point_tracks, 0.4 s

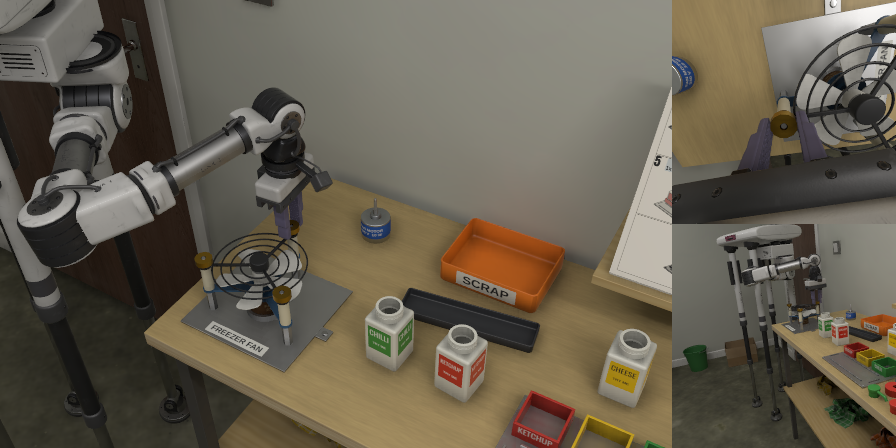R -78 2 1363, 5 76 64, -48 58 -66, 29. Base. Camera 998, -5 -76 -64
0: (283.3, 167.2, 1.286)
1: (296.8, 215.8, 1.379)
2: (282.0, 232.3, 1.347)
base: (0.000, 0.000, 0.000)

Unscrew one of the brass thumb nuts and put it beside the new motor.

0: (283.3, 166.9, 1.287)
1: (293.5, 211.8, 1.388)
2: (284.9, 235.6, 1.340)
